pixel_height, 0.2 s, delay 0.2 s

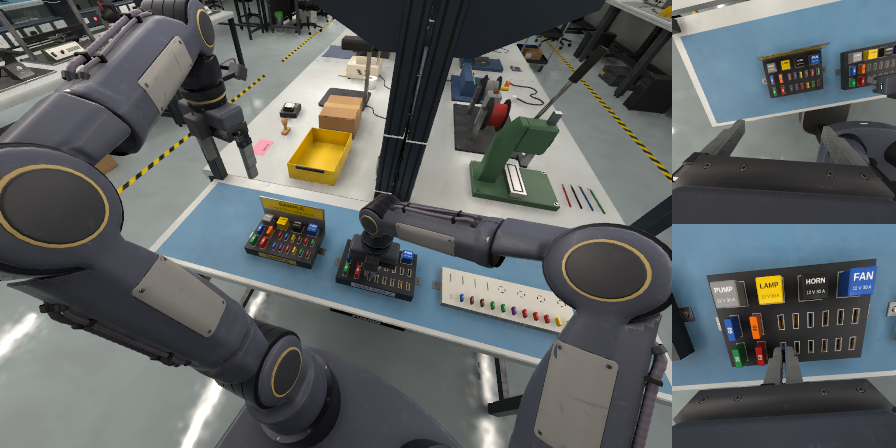R 91 593 343, 0 100 0, 96 0 -27, 4. L -217 313 438, 0 100 0, 85 0 -52, 110. Base. Camera 650, 0 76 65, 100 0 0

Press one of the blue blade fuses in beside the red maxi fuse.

R368275037500500500496 L230161338500500500500 B500500500
